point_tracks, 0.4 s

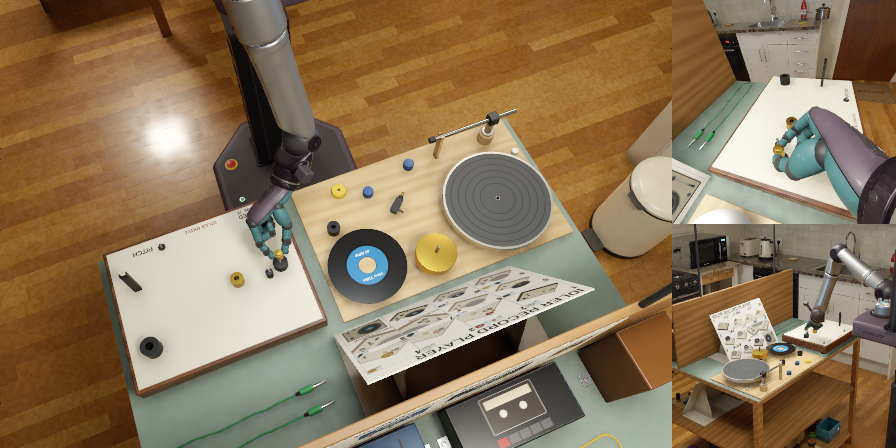R -120 54 1120, 23 88 42, -94 32 -15, 5, tips 16 32 124, 16 60 125, 6 45 63, -10 43 56, -22 42 51. Base. Camera 1161, 0 -42 -91
0: (258.8, 196.9, 1.069)
1: (281.8, 247.6, 1.122)
2: (270.0, 251.7, 1.118)
3: (0.016, 0.032, 0.124)
4: (0.016, 0.060, 0.125)
5: (0.006, 0.045, 0.063)
6: (-0.010, 0.043, 0.056)
7: (-0.022, 0.042, 0.051)
base: (0.000, 0.000, 0.000)

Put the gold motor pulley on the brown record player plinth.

0: (259.0, 198.8, 1.075)
1: (280.6, 249.7, 1.127)
2: (271.3, 252.9, 1.124)
3: (0.016, 0.038, 0.122)
4: (0.016, 0.054, 0.123)
5: (0.006, 0.044, 0.064)
6: (-0.010, 0.042, 0.057)
7: (-0.021, 0.042, 0.052)
